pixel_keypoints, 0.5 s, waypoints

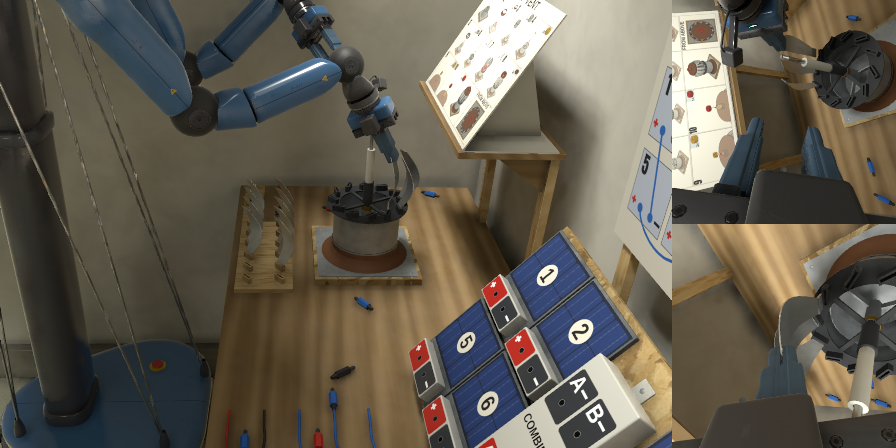R 122 -150 1483, 45 78 43, -86 26 43, 0. L -4 -388 1601, 53 82 -22, -53 52 67, 38. Base. Camera 893, 4 -87 -49

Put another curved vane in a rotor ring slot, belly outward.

R531329502559397502550401502 L471195500 B500500500
